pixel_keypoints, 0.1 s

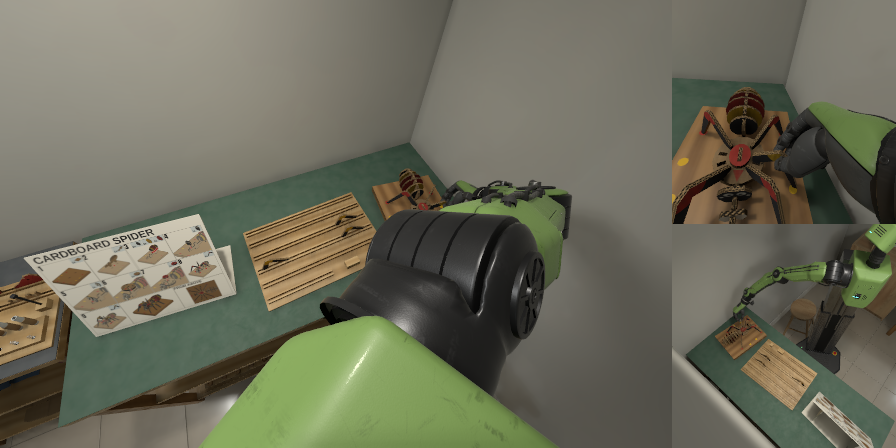R 384 -73 908, -34 44 83, 17 -84 51, 1, tips 14 39 125, 24 55 125, 6 56 125, -10 44 55. Base. Head -52 58. Camera 857, 0 -53 -85

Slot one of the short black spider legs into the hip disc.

R634441511607472513607468507t501512496i499495498m500494497r500500500 B500500500 E500500
